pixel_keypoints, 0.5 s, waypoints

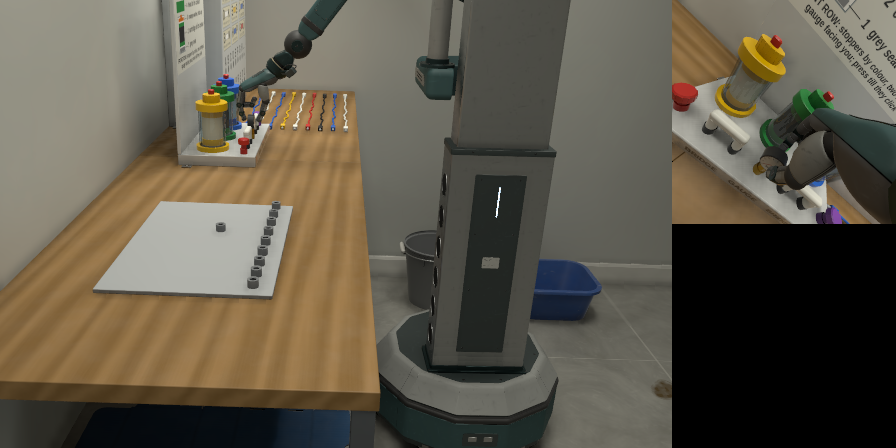R -236 -300 1894, -10 92 37, -100 -10 -3, 14, tips 15 26 125, 16 67 126, 7 43 71. Base. Camera 518, 3 -93 -37

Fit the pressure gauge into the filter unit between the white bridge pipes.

R441245504447312504429309504t500488500i499512500m499500503 B500500501
